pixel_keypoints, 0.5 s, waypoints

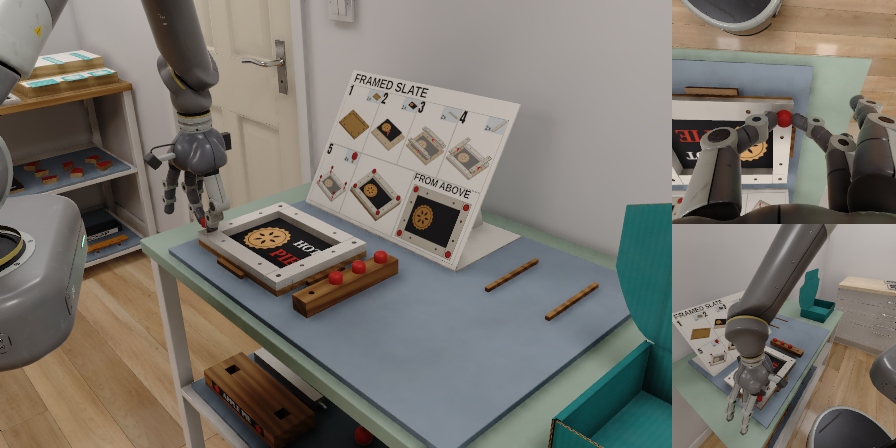R -245 -14 1184, 1 89 46, -64 -35 68, 16, tips 0 -20 175, 30 94 177, 0 19 177, -30 95 176. Base. Camera 563, -4 -90 -43

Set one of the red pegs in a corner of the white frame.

R364406503374496507369491498t500525488i500500500m500462479r500500500 B500500500
